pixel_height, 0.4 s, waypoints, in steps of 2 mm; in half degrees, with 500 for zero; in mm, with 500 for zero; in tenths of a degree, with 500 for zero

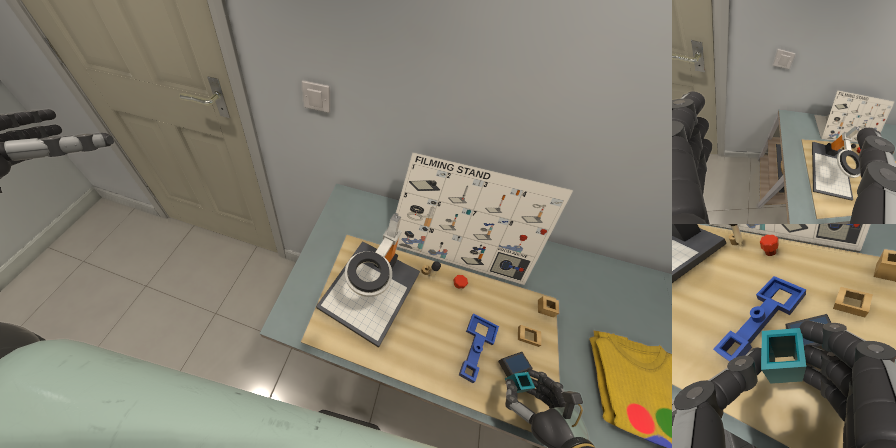R 412 777 135, -8 59 81, 100 0 9, 27, tips 0 -23 144, 23 22 147, 0 22 147, -23 22 147. L -386 297 383, 51 36 78, 86 -23 -45, 126, tips 0 76 145, 23 -74 147, 0 -74 147, -23 -74 147. Base. Camera 1633, 0 80 60, 100 0 0

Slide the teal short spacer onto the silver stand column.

R485326464501467499485t500515495i500492498m500491498r500491497 L072134668500500500500 B500500500
